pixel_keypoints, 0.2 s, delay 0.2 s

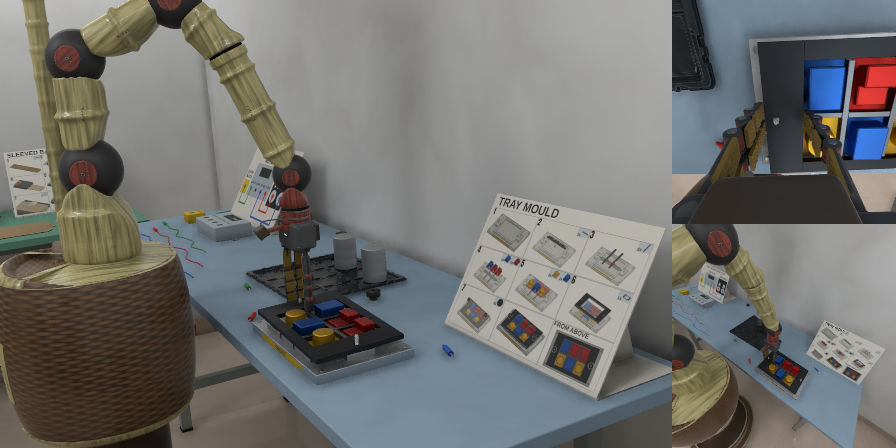R -73 163 1572, 7 96 26, 46 20 -86, 51. Base. Camera 1376, -7 -97 -23

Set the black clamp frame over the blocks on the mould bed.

R461531500458600504474617496 B500500500
